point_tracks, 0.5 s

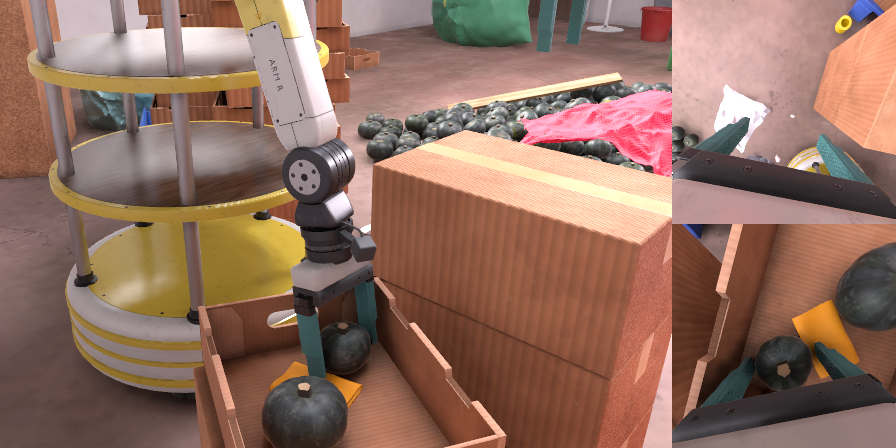R 10 177 917, 12 94 31, -67 31 -68, 98. L 420 -344 1236, -1 91 42, -69 30 -66, 110. Camera 898, 0 -91 -41
0: (331.8, 270.6, 0.880)
1: (369.3, 332.2, 0.957)
2: (313.3, 369.4, 0.877)
10: (568.2, -28.0, 1.186)
11: (542.0, 44.2, 1.193)
12: (573.8, 36.3, 1.279)

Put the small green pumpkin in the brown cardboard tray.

0: (332.0, 259.6, 0.875)
1: (369.6, 322.4, 0.952)
2: (313.4, 358.9, 0.871)
10: (568.2, -28.0, 1.187)
11: (542.0, 44.3, 1.193)
12: (573.8, 36.3, 1.280)
